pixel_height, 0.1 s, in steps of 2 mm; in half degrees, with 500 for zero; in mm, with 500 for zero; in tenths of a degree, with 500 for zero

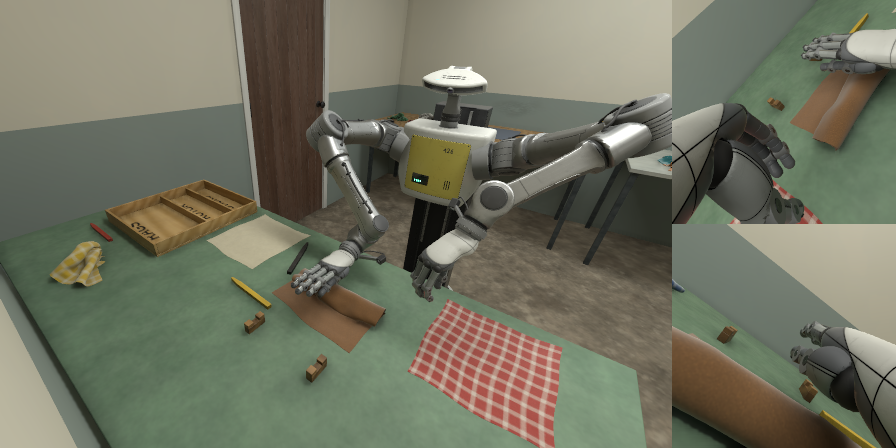R -17 574 593, -36 79 -49, -47 -61 -63, 40, tips 30 104 102, 28 154 105, 5 166 110, -19 156 106. L 232 466 536, 0 100 0, 88 0 47, 32, tips 15 -27 134, 25 -75 135, 6 -75 136, -11 -75 132. Base. Camera 1410, 1 50 87, 100 -3 0

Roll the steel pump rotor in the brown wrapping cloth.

R331292418502500500501t500500500i500500501 L429285472500500500499t500501500i500500500m500500500r500500500 B500500500
